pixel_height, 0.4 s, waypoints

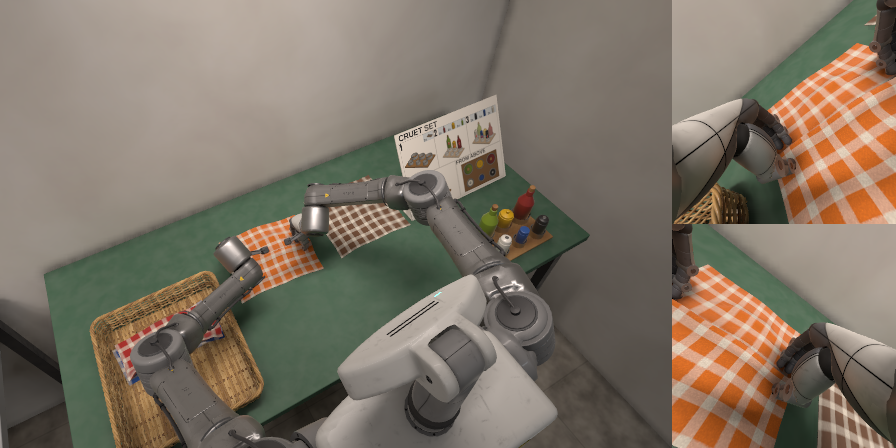R -128 1149 849, 2 100 -4, -43 4 90, 25, tips 15 31 134, 25 73 135, 6 72 135, -12 71 131. L -315 1148 760, 2 100 -4, 44 -4 -90, 23, tips 16 -32 133, 25 -71 135, 7 -72 135, -11 -70 131. Base. Camera 1165, -1 78 63, 100 1 0

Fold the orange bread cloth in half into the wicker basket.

R301242014504500501495t500503501i500496501m500497501r500496500 L240266014503500502478t501485496i499509498m500505499r500503500 B500500500
